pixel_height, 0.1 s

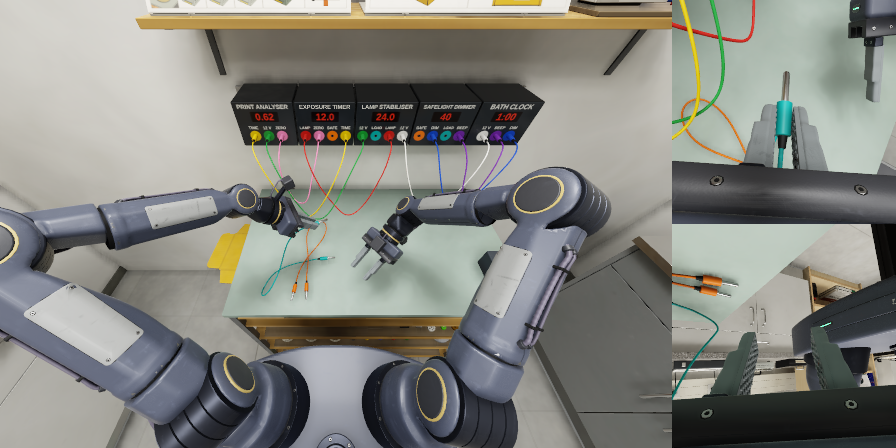R 74 596 322, -62 62 -48, 61 -1 -79, 43. L -69 500 422, 65 69 31, 43 0 -90, 12. Base. Head 0 50. Camera 740, 0 77 64, 100 0 0

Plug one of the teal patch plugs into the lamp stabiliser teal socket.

R360269144 L308207295501485498488 B500500500
